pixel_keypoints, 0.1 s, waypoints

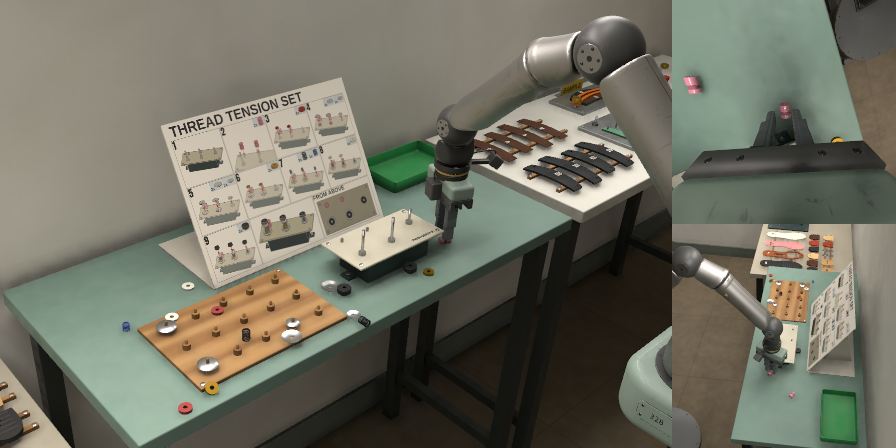R 213 10 1595, -4 86 50, 32 49 -81, 23. Base. Camera 1685, 4 -86 -50

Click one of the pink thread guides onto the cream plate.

R612440505601511505610528505 B500500500
